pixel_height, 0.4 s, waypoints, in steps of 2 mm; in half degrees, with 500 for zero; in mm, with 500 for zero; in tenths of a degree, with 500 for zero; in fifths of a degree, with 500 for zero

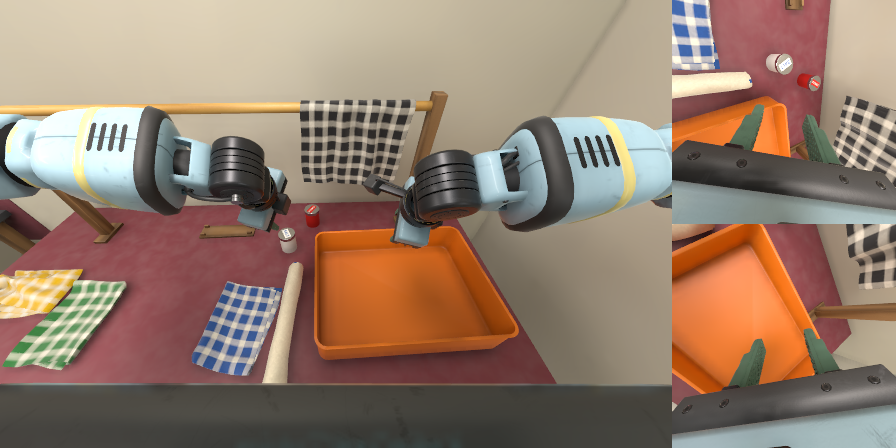R 134 342 339, -1 85 52, 24 -51 83, 50. L -133 344 380, 1 85 52, 26 -51 82, 51. Base. Head 0 45. Camera 1429, 0 70 71, 100 0 0

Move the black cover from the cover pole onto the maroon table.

R397225544 L277213543 B502475500
